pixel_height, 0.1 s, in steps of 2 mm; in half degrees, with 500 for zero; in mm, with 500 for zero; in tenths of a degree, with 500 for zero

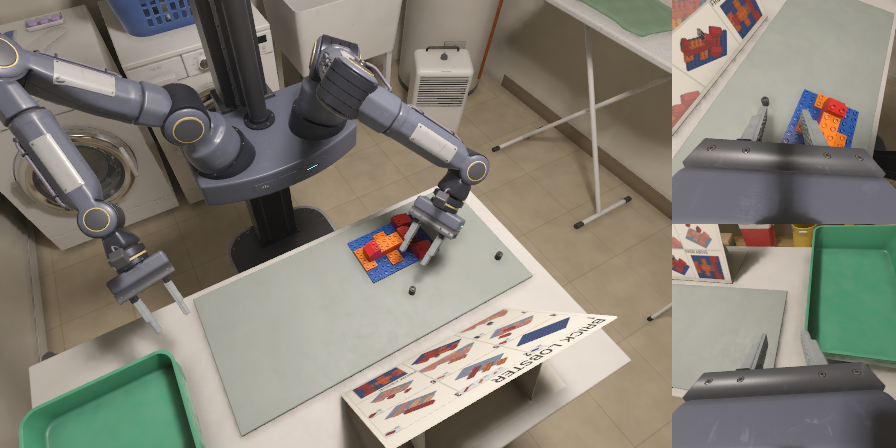R -338 751 326, 49 64 -59, -77 0 -63, 47. L 161 811 503, -47 71 -52, -75 -1 66, 47. Base. Camera 1748, -2 81 59, 100 2 0

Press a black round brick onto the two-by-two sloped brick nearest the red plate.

R170317499 L416266462501485499500 B500500500
